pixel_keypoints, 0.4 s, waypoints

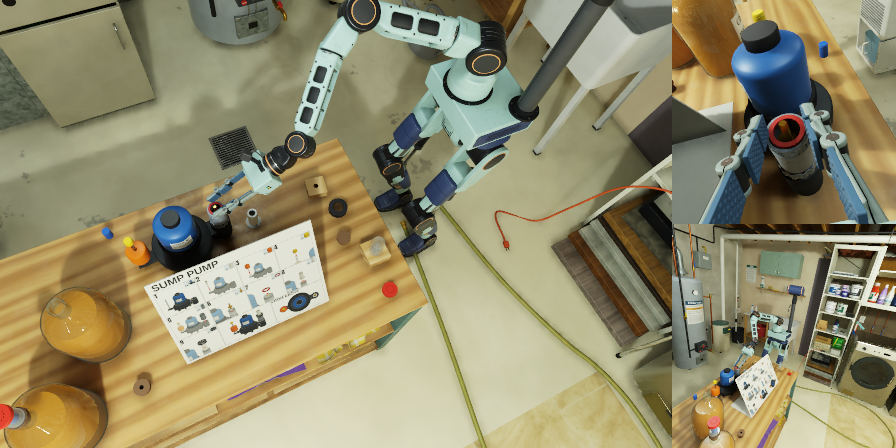R -318 -55 1331, -81 52 26, -43 -84 34, 37. Base. Camera 1388, 8 -40 -91

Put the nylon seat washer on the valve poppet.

R416432500387483499378453501 B500500500
